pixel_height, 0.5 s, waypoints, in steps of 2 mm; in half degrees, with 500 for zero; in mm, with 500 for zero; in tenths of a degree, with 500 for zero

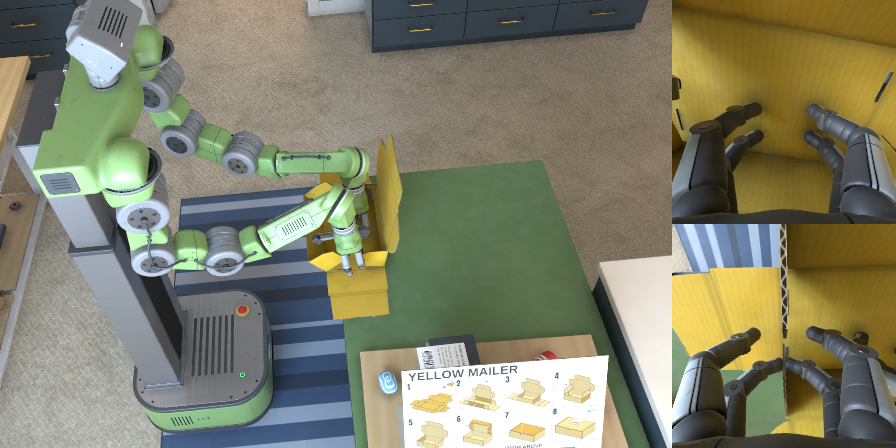R -24 1509 1090, 15 99 1, -9 0 100, 50, tips 18 -33 147, 18 33 146, -18 6 139, -18 -7 139. L -19 1531 1231, 2 100 -3, -22 4 97, 49, tips 18 33 147, 18 -32 146, -18 -33 147, -18 33 146. Base. Camera 2350, -4 78 63, 100 5 0

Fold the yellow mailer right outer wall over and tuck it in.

R355261418500500501499t500500500i500500500m500487494r500514493 L348203446500505493499t501500500i500499500m500500500r500500500 B501500500
